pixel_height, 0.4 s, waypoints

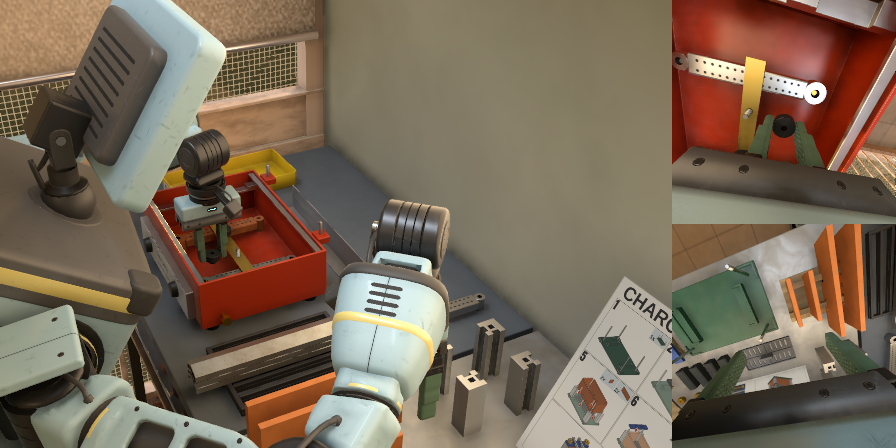R 87 701 776, 0 100 0, -37 0 93, 110. L -229 867 1299, 0 100 0, -89 0 -46, 29. Base. Camera 943, 0 53 85, 100 0 0

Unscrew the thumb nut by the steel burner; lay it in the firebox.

R404376242 L211267043500500500472 B500500500
